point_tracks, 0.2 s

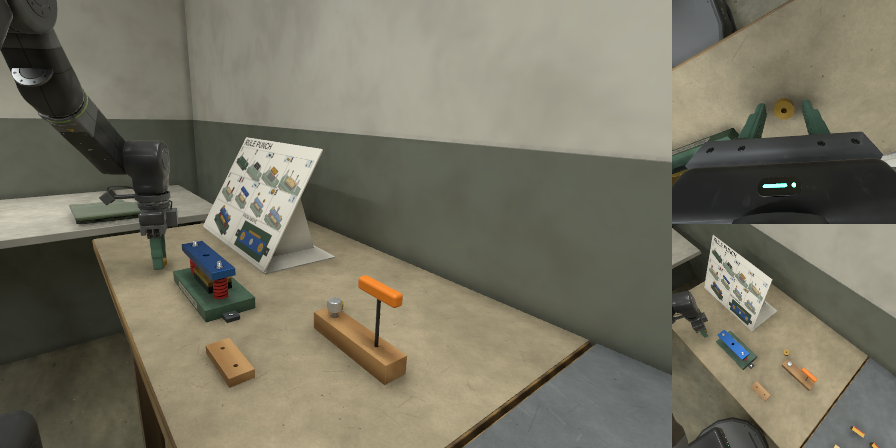R -396 79 866, -2 96 27, -31 -27 91, 52. Base. Camera 342, 2 -96 -28
0: (153.0, 206.0, 0.833)
1: (157.0, 263.9, 0.833)
2: (160.4, 252.7, 0.898)
base: (0.000, 0.000, 0.000)

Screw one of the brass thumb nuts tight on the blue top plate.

0: (153.2, 206.0, 0.832)
1: (158.1, 260.5, 0.851)
2: (159.6, 255.5, 0.880)
